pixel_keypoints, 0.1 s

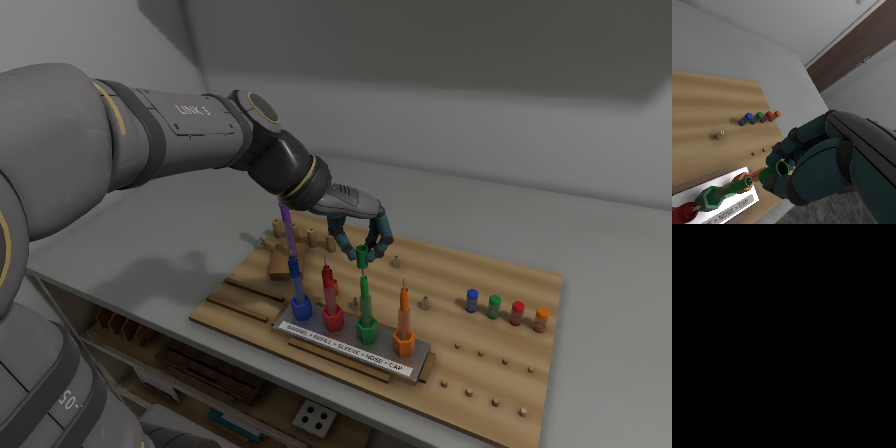R 32 35 550, 12 80 59, 99 -12 -3, 7, tips 12 29 104, 21 47 105, 5 50 105. Base. Camera 1354, -9 -80 -59

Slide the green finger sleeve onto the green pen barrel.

R515426505516544509532541509t502511496i498494498m501494498 B500500500
